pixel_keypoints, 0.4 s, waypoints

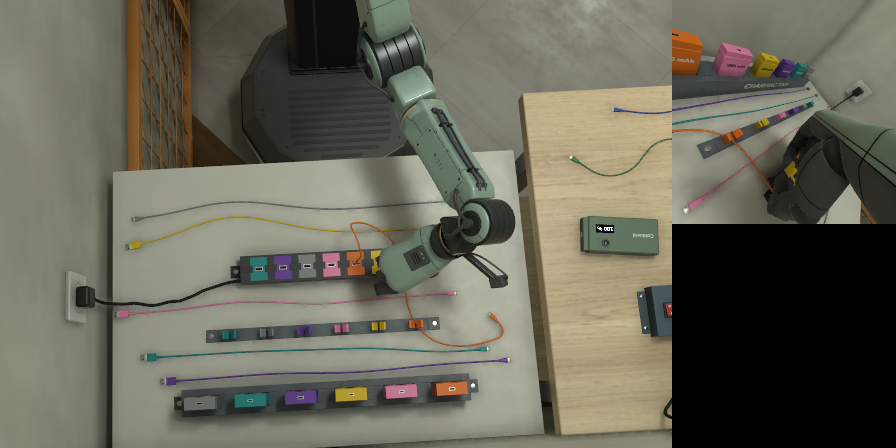R 124 93 1375, -4 11 99, -89 44 -9, 11, tips 22 33 129, 24 75 130, 8 52 89, -14 48 79. Base. Camera 2269, 0 -20 -98

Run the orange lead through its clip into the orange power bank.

R581590500574576500561585500t500504499i500498499m500500500r501500500 B500500500
